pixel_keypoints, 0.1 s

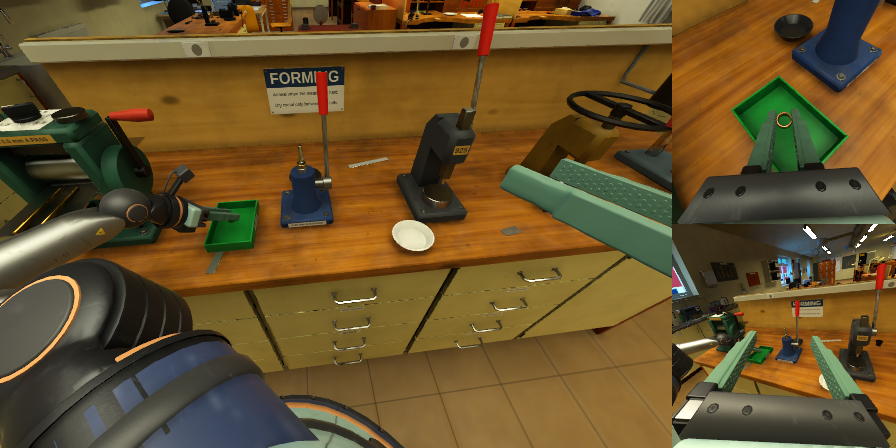R 166 -35 195, -52 -56 64, 84 -18 52, 80. L -267 -24 637, 38 1 93, 86 36 -36, 21. Camera 491, 0 -70 -72

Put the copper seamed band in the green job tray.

R913600501 L353489520399493523393489511
